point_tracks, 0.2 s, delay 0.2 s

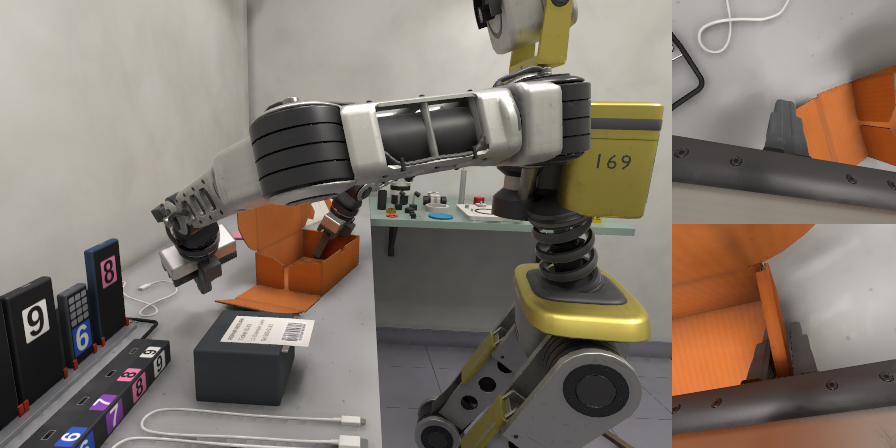R -41 70 1136, -44 79 43, 37 -27 89, 15. L -237 111 781, -15 63 76, 77 -41 49, 0. Base. Camera 354, 2 -97 -23
0: (339.9, 213.2, 1.085)
1: (316.6, 251.9, 1.120)
2: (322.1, 247.5, 1.152)
10: (197.3, 244.7, 0.690)
11: (208.4, 281.7, 0.786)
12: (198.2, 287.0, 0.776)
base: (0.000, 0.000, 0.000)

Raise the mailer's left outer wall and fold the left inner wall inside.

0: (340.3, 215.2, 1.086)
1: (316.8, 253.5, 1.122)
2: (322.3, 249.1, 1.153)
10: (189.2, 256.7, 0.665)
11: (215.4, 288.4, 0.766)
12: (207.7, 298.5, 0.755)
